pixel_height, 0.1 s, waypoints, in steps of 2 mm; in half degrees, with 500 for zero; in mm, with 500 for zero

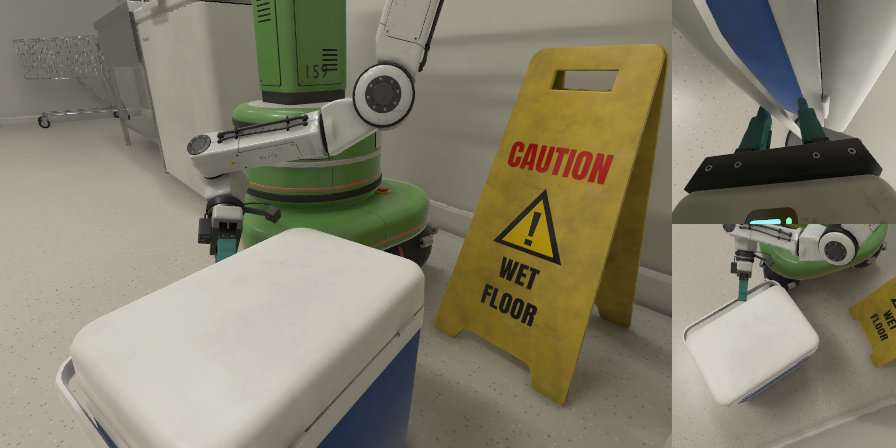R -191 330 533, 14 57 -81, 34 -80 -50, 38. Camera 591, -1 40 92, 100 2 0

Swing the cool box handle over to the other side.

R225302111501502496499
